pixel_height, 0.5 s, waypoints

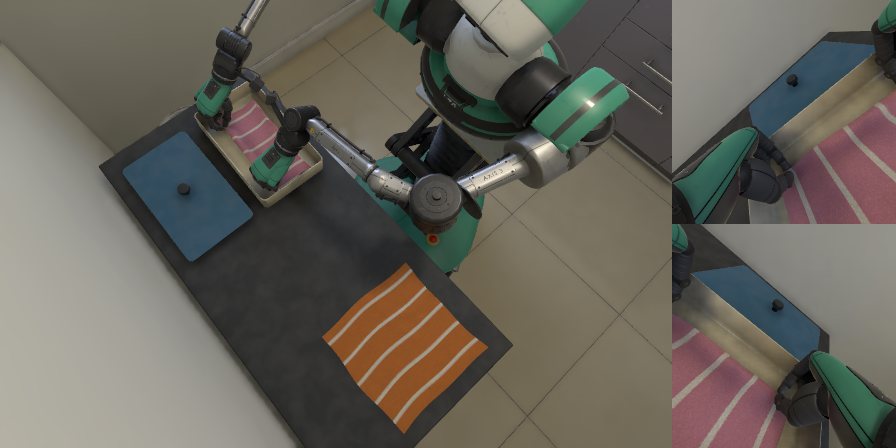R -292 917 610, 1 100 0, -75 0 -66, 0, tips 16 42 122, 17 56 124, 6 45 63, -10 43 56, -22 42 51. L -157 915 447, 0 100 1, 80 0 60, 0, tips 16 -41 123, 16 -56 124, 7 -45 63, -10 -43 56, -22 -42 51. Base. Camera 936, 1 94 34, 100 -1 0

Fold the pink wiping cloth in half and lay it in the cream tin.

R222124018501500500512t499484503i498507501m500498511r500498507l501497508 L269179021499501500509t499511502i499492501m499502511r500502507l501503508 B500500500
